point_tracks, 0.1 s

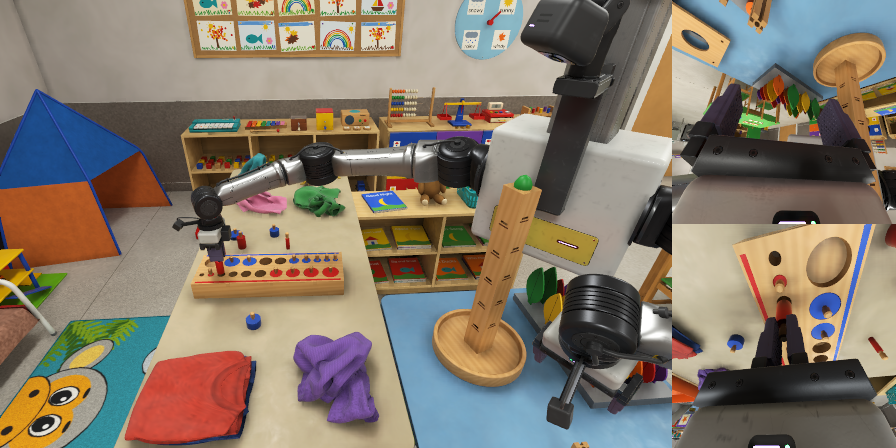R -347 91 1071, 0 86 51, -3 -51 86, 10. L 360 221 543, 32 66 68, -60 -42 69, 94. Base. Camera 754, 0 -86 -51
0: (209.1, 218.7, 1.009)
1: (215.1, 257.3, 1.058)
2: (217.6, 251.2, 1.084)
10: (590.9, 335.4, 0.461)
11: (540.8, 347.2, 0.582)
12: (622.3, 401.0, 0.503)
base: (0.000, 0.000, 0.000)

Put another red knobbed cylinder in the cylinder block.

0: (209.2, 219.3, 1.010)
1: (215.6, 256.8, 1.063)
2: (217.3, 252.8, 1.080)
